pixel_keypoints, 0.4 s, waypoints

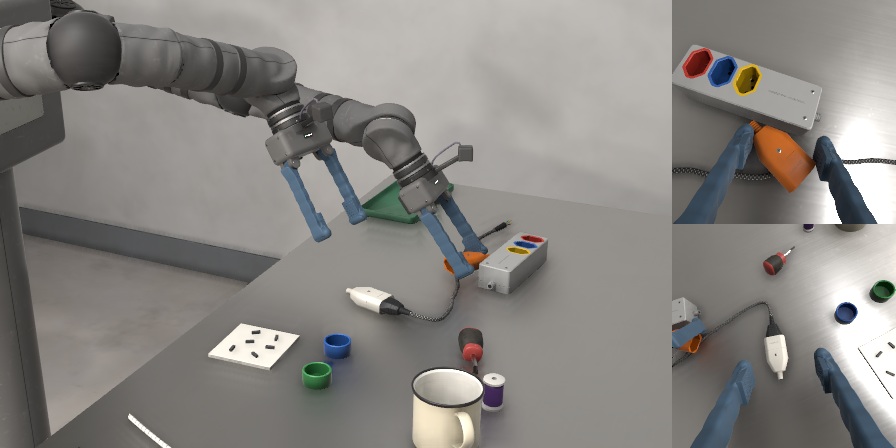R 4 -3 1462, 44 90 -1, -66 32 -68, 68. L 223 58 1579, 54 84 9, -40 35 -85, 68. Camera 689, -1 -93 -38

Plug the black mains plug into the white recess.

R468392500520482500482509500 L579422518591528512624509497
